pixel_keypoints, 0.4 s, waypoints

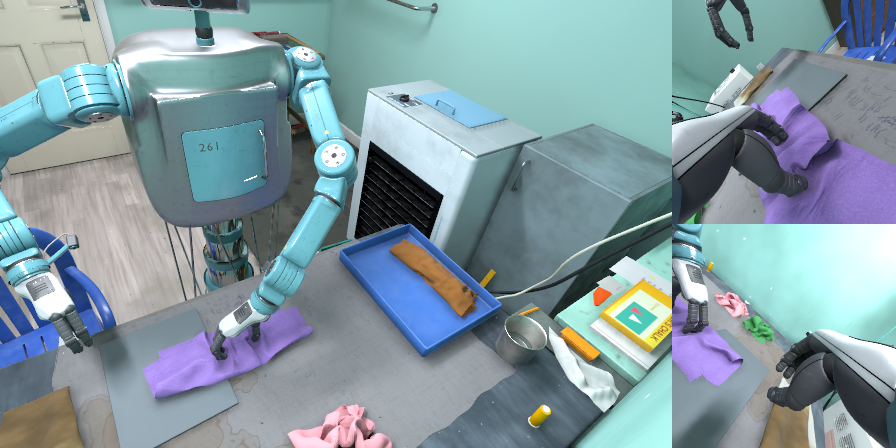R -482 215 725, 20 86 46, 65 23 -72, 25, tips 15 27 124, 21 67 125, 4 67 125. L -226 279 886, -11 77 63, 85 -26 46, 62, tips 15 -8 125, 21 -85 125, 4 -85 125. Base. Camera 814, 9 -77 -64

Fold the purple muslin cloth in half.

R212593500245659503249677497t500500500i500500500m500500500 L399628498418667497387686502t500500500i500501500m500500500
